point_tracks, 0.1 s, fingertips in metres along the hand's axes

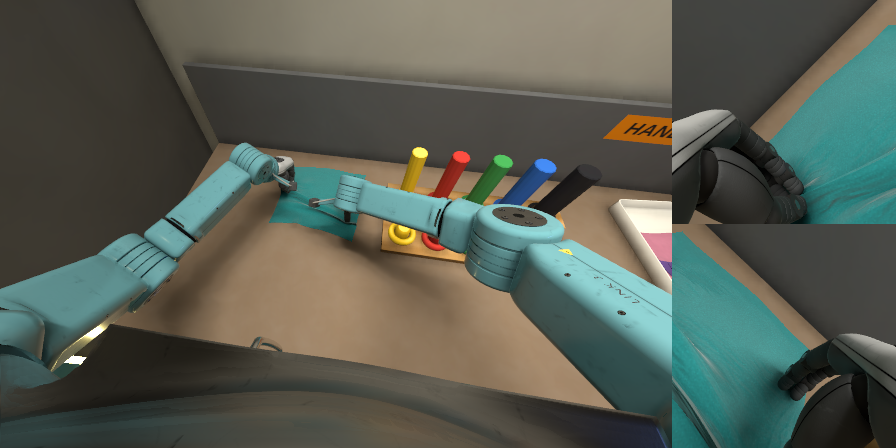R 42 -51 741, 1 51 86, 20 -84 50, 71, tips 15 3 125, 21 89 126, 4 89 125. L -140 -109 758, 1 52 85, -20 84 -51, 0, tips 16 -38 123, 20 -53 125, 4 -54 124. Base. Head 9 57. Camera 1412, 0 -54 -84
0: (351.4, 177.8, 0.637)
1: (346.6, 218.6, 0.718)
2: (352.2, 192.9, 0.763)
3 thumb: (0.015, 0.003, 0.125)
4 index: (0.021, 0.089, 0.126)
5 middle: (0.004, 0.089, 0.125)
10: (279.6, 155.8, 0.656)
11: (286.4, 188.7, 0.753)
12: (288.4, 183.5, 0.763)
13 thumb: (0.016, -0.038, 0.123)
14 index: (0.020, -0.053, 0.125)
15 middle: (0.004, -0.054, 0.124)
base: (0.000, 0.000, 0.000)
head: (0.149, 1.001)

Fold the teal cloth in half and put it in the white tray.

0: (351.3, 178.8, 0.638)
1: (346.5, 219.9, 0.718)
2: (352.3, 193.0, 0.765)
3 thumb: (0.014, 0.000, 0.124)
10: (279.5, 155.8, 0.656)
11: (286.3, 188.7, 0.753)
12: (288.3, 183.5, 0.763)
13 thumb: (0.016, -0.045, 0.121)
14 index: (0.021, -0.048, 0.123)
15 middle: (0.004, -0.053, 0.124)
head: (0.147, 1.001)
